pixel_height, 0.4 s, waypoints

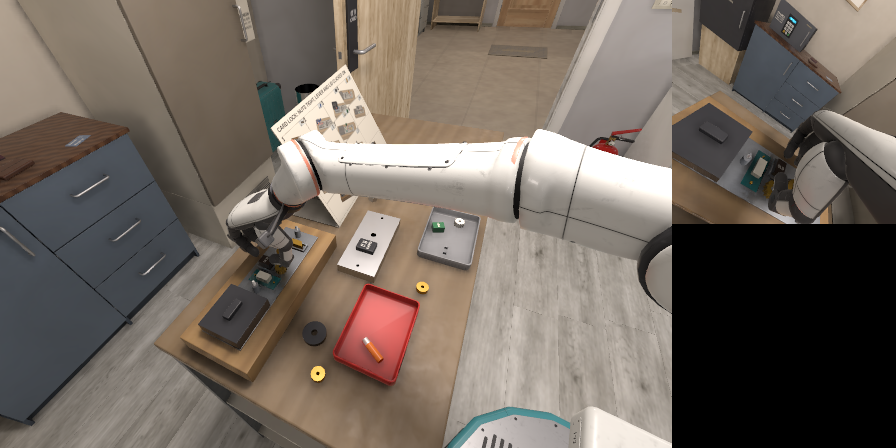R -186 510 419, 0 100 0, -90 0 44, 16, tips 24 40 155, 24 93 156, 9 62 105, -14 57 94, -30 55 85. Base. Camera 581, -5 70 71, 100 7 0

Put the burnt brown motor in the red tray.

R267260063500500501499t500500500i500500500m500500500r500500500l500501500 B500500500
